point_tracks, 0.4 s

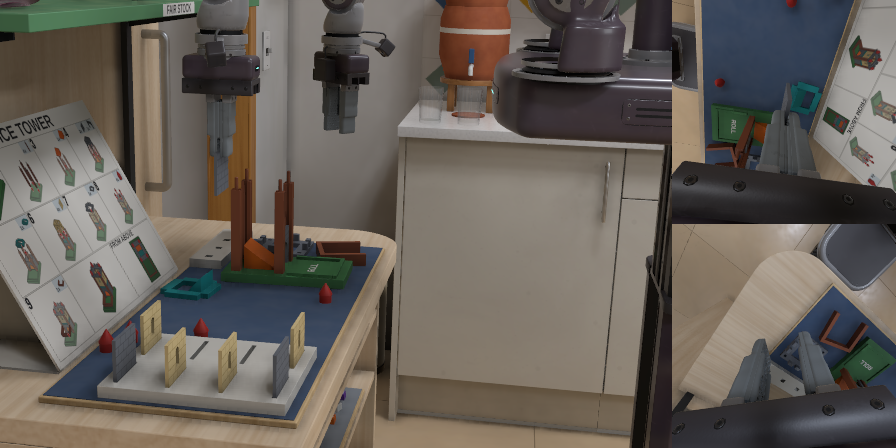R 6 -172 1728, -3 97 25, 63 21 -75, 32. L -155 -104 1353, -3 97 24, -99 -6 14, 3. Base. Camera 467, 2 -97 -25
0: (340.5, 53.6, 1.698)
1: (328.9, 121.7, 1.747)
2: (347.9, 125.8, 1.708)
10: (220.4, 56.3, 1.324)
11: (212.2, 145.4, 1.355)
12: (228.6, 146.3, 1.352)
base: (0.000, 0.000, 0.000)

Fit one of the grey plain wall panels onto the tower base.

0: (340.6, 53.6, 1.698)
1: (328.9, 121.7, 1.747)
2: (347.9, 125.8, 1.708)
10: (235.2, 44.4, 1.421)
11: (228.6, 127.9, 1.452)
12: (242.0, 128.5, 1.449)
